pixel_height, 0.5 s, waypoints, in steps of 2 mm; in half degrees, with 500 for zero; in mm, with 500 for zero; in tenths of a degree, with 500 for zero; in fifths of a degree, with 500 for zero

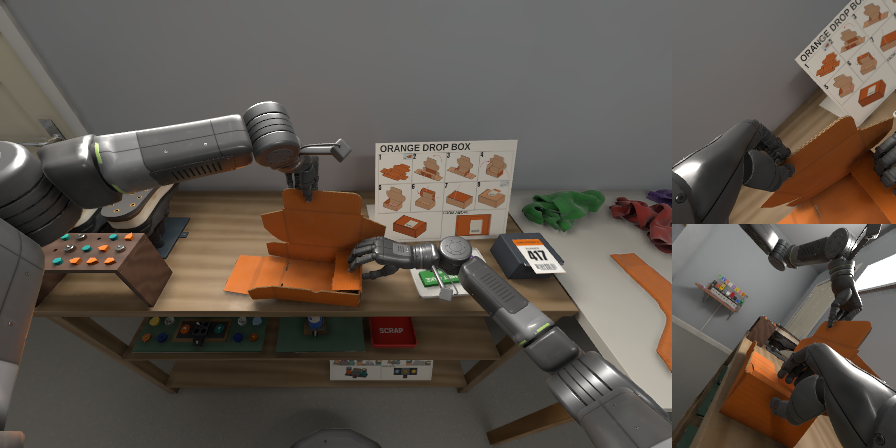R 59 532 388, -67 74 8, -73 -68 9, 29, tips 15 24 124, 21 68 126, 4 68 125, -13 69 121, -27 71 109. L -61 358 476, 1 100 5, -17 5 -98, 0, tips 16 -38 124, 23 -50 126, 4 -50 125, -13 -49 121, -27 -48 109. Base. Head 0 42. Camera 1409, 0 69 73, 100 0 0

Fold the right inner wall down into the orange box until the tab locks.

R355274430495500459498t500502500i500500500m500500500r500500500l500500500 L309193525500500500500t502471486i497514494m500505497r501506497l500500500
